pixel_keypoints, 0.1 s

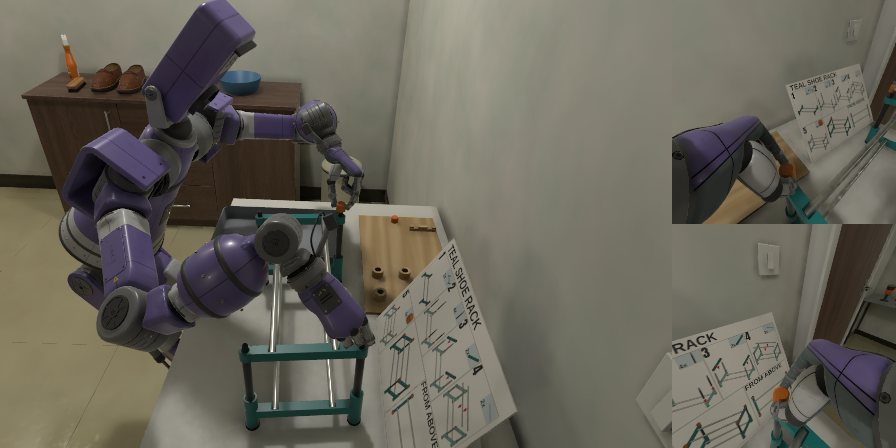R 45 185 770, 35 61 71, 49 53 -69, 9, tips 16 29 124, 15 63 125, 7 45 63, -11 43 56. L 14 -51 1123, -18 98 12, -96 -20 18, 9, tips 16 -30 124, 15 -63 125, 7 -45 63, -10 -43 56. Base. Camera 830, 4 -83 -56

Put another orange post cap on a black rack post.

R501614503522659499528670508t500509498i502490498m500500500r500500500 L514399502501469502508472503t500491497i502510497m500500500r500500500
